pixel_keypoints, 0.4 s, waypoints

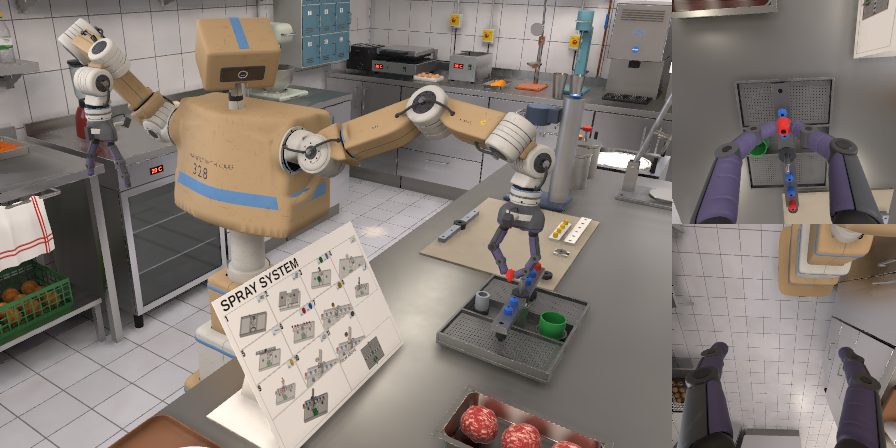R -574 -121 1474, -1 92 40, 83 23 -51, 126, tips 0 -74 146, 0 74 147. L 366 96 1219, -8 95 30, -82 -24 52, 12, tips 0 14 145, 0 -14 146. Base. Camera 774, 1 -92 -40

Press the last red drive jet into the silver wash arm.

R266358500 L683485501669565498677568503t500480490i500529485 B528500501
